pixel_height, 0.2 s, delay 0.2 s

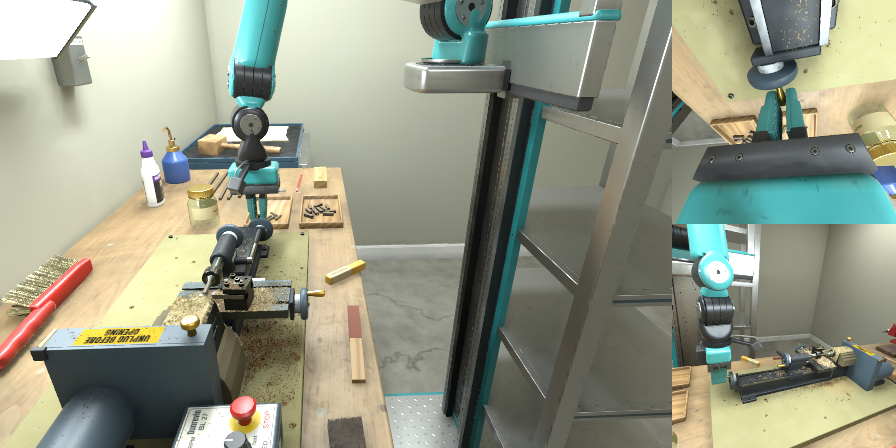R -164 326 783, 1 100 0, -100 1 -5, 9. Camera 385, 0 41 91, 100 0 0

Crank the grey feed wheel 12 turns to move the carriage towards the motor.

R253225028500501502499
